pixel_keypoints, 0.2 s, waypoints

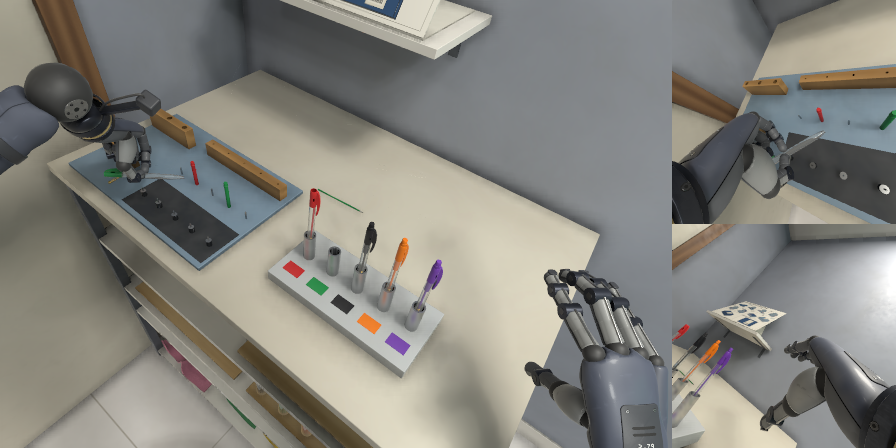R 227 112 433, -10 -37 92, 4 -93 -37, 96, tips 15 -12 123, 21 106 124, 4 106 125, -13 107 122, -28 104 102. L -348 -85 726, 2 78 63, 8 63 -78, 0, tips 18 -36 106, 19 -55 108, 6 -44 64, -10 -42 57, -22 -41 52. Base. Camera 553, 8 -68 -72

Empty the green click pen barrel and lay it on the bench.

R795787497696717498721582500t500500500i500500500m500500500r500500500l500500500 L291347482309446481315437481t500496498i501504498m500500500r500500500l501500501 B500500500
